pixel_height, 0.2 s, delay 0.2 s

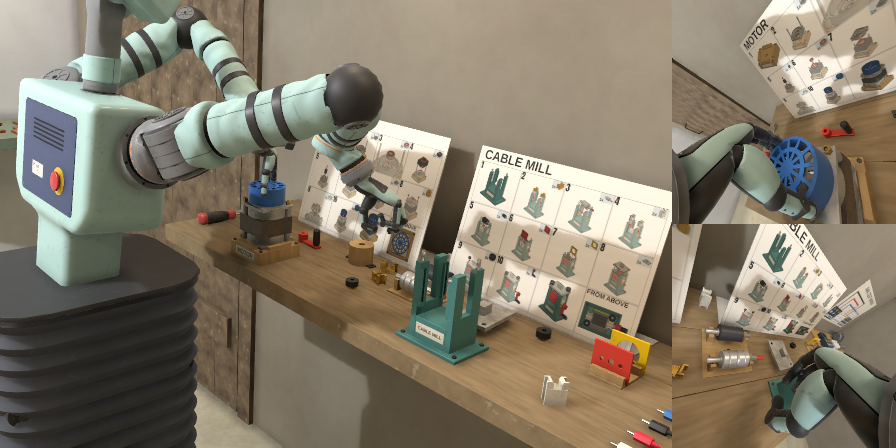R 113 460 1340, 0 100 0, 98 0 -21, 9, tips 14 24 91, 14 55 92, 5 36 62. L -126 451 1598, 0 100 1, -10 1 -99, 77, tips 13 4 104, 18 -87 105, 3 -84 105. Base. Camera 612, 2 32 95, 100 -6 0

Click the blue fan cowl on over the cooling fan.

R381233153500500500501t500500500i500500500m500500500 L267188157500500500485t501473501i499518503m501509501
